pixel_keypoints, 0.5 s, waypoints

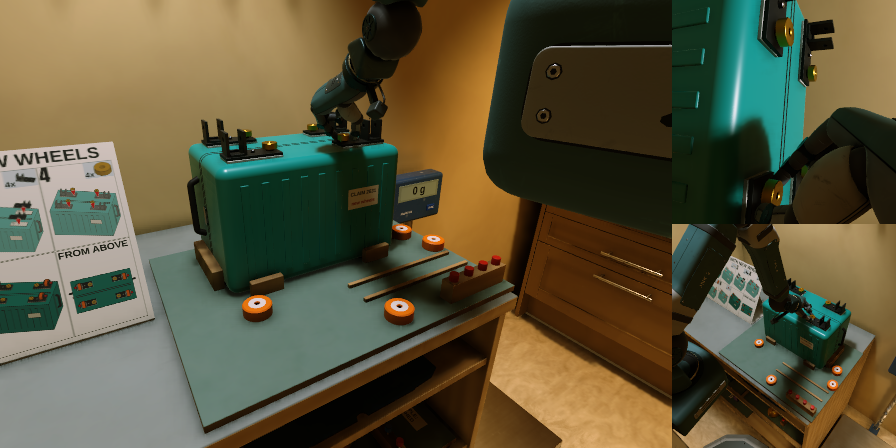R 12 -168 706, 23 45 86, -93 -16 33, 11, tips 15 27 123, 15 62 125, 7 44 68. Base. Camera 399, 1 -91 -41

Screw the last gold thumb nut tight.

R490276525511365501502363500t501514496i503480493m500500496 B500500500
